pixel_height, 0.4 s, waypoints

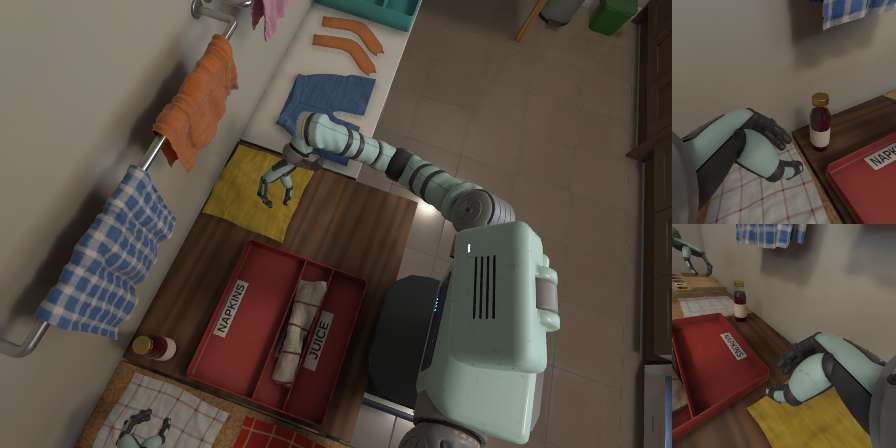R -76 856 398, 7 83 -55, -99 -1 -14, 25, tips 13 21 104, 18 58 105, 4 59 105. L -282 845 -82, 17 83 53, 95 0 -31, 27, tips 12 -20 104, 18 -59 105, 3 -59 105. Base. Camera 1024, 8 92 37, 100 -8 0

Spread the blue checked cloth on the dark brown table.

R252198222454523501501t500500500i500500500m500500500 L135412235543500485501t500500500i500500500m500500500 B500500500
